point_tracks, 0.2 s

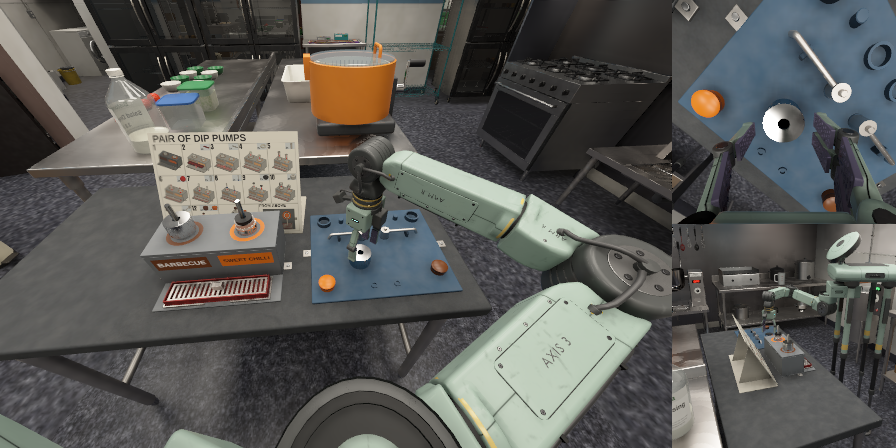R 66 56 612, 0 72 69, 60 -55 58, 72. Base. Camera 1336, 0 -72 -69
0: (364.6, 209.4, 0.529)
1: (350.5, 255.8, 0.585)
2: (369.7, 234.3, 0.638)
base: (0.000, 0.000, 0.000)

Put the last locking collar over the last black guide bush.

0: (363.5, 214.7, 0.540)
1: (349.8, 259.8, 0.596)
2: (368.7, 238.3, 0.649)
